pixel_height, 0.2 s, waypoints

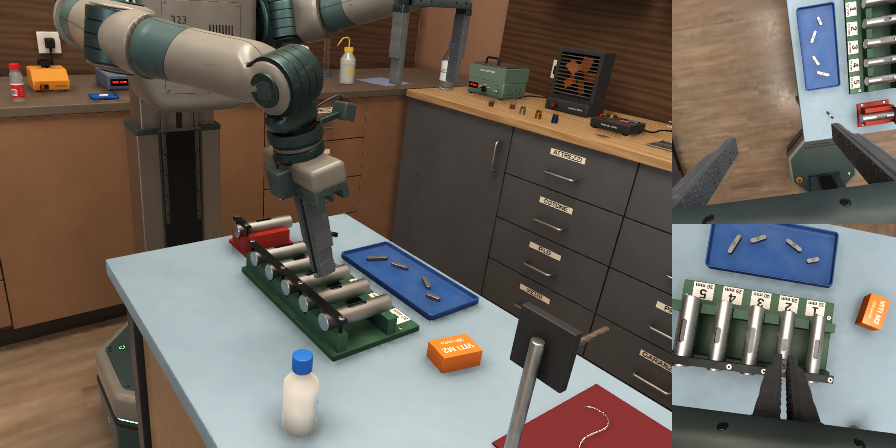R 4 353 685, 22 97 10, 56 -4 -83, 7. L 172 137 1031, 0 100 0, -83 0 -56, 128. Camera 451, 3 39 92, 100 -7 0

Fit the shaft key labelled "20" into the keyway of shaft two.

R328263095502500496493 L424075314500500500500
